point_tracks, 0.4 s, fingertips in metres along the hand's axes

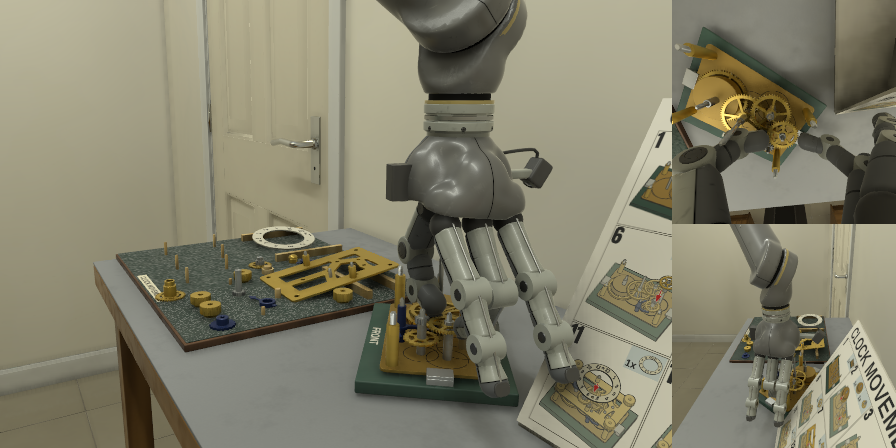R 106 93 529, 0 98 22, 34 21 -92, 34, tips 0 -30 158, 30 116 164, 0 27 160, -30 114 165. Base. Camera 267, 1 -97 -22
0: (453.9, 195.5, 0.503)
1: (433.8, 311.5, 0.554)
2: (463.9, 332.8, 0.504)
3 thumb: (0.000, -0.030, 0.158)
4 index: (0.030, 0.116, 0.164)
5 middle: (0.000, 0.027, 0.160)
6 ring: (-0.030, 0.114, 0.165)
base: (0.000, 0.000, 0.000)

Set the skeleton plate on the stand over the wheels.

0: (454.3, 155.4, 0.495)
1: (433.7, 276.9, 0.546)
2: (464.7, 295.1, 0.496)
4 index: (0.030, 0.125, 0.157)
6 ring: (-0.030, 0.123, 0.158)
